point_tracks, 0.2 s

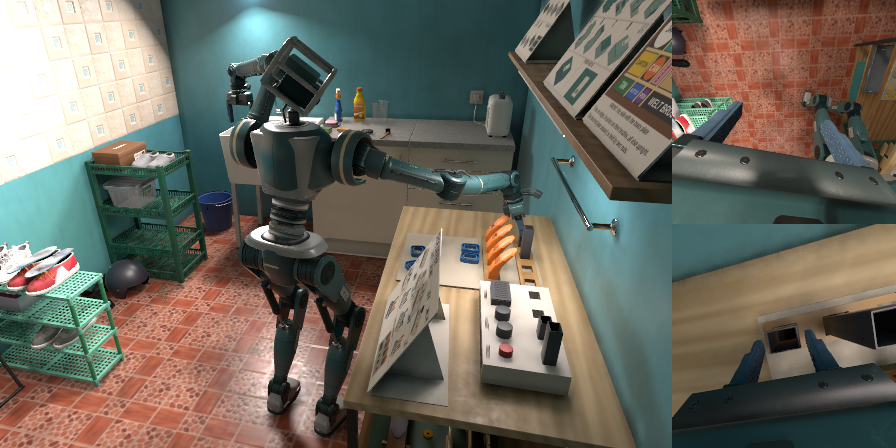R 695 22 1753, 36 88 32, -25 42 -87, 56. L -410 -450 2050, 2 90 43, 87 19 -46, 110. Base. Camera 870, -3 -90 -43
0: (513.5, 200.1, 1.715)
1: (520.1, 224.5, 1.786)
2: (522.1, 233.2, 1.719)
10: (238.2, 91.8, 1.998)
11: (253.0, 121.3, 2.020)
12: (229.8, 118.5, 2.079)
base: (0.000, 0.000, 0.000)

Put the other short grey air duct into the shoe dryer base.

0: (513.5, 200.1, 1.714)
1: (520.6, 226.7, 1.769)
2: (521.6, 230.9, 1.736)
10: (238.1, 91.7, 1.998)
11: (253.0, 121.3, 2.020)
12: (229.8, 118.5, 2.079)
